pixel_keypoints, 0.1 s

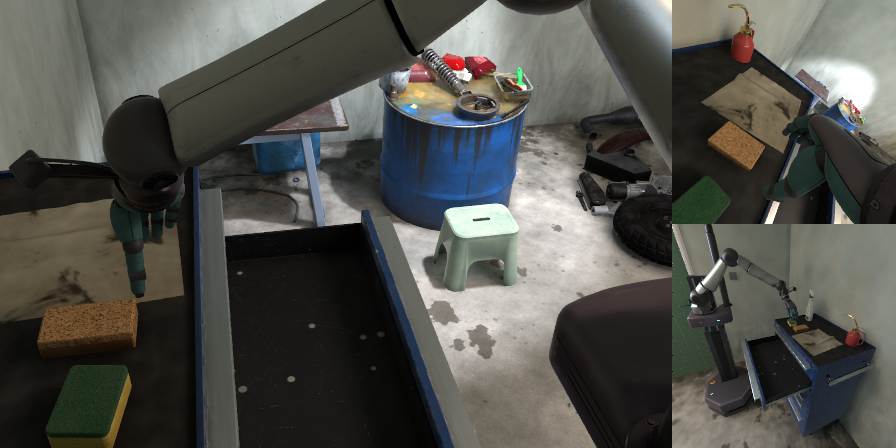R -228 38 811, -11 83 55, -27 -56 78, 82, tips 15 -2 124, 21 95 125, 4 95 125, -12 96 122, -27 94 107. Camera 1593, 0 -81 -59

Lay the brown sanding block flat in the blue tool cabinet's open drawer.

R247439526256616522254531524t500500499i500500500m500500500r500501500l499503499
